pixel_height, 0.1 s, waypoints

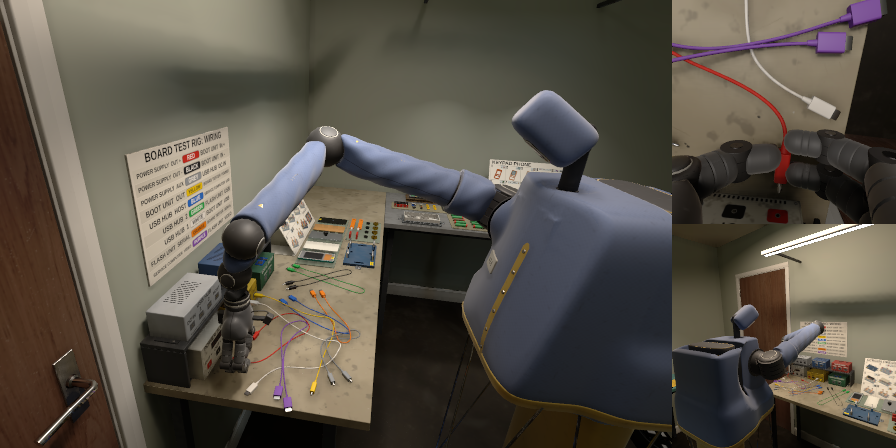R -210 690 702, 1 100 0, -9 0 -100, 2, tips 0 -14 159, 15 9 160, -15 13 161. Base. Camera 739, 2 38 92, 100 -5 0

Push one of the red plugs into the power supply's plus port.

R234365037500503501498t500517489i500487492m500484491 B500500500
